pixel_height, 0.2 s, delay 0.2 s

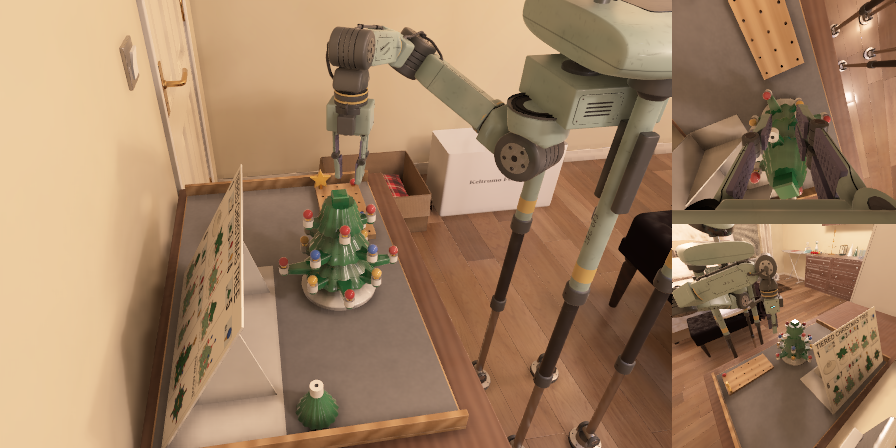R 28 523 903, 0 100 -1, 97 0 -23, 30. Base. Camera 756, 0 59 81, 100 0 0

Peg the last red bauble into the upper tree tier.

R350168183500500500500 B500500500
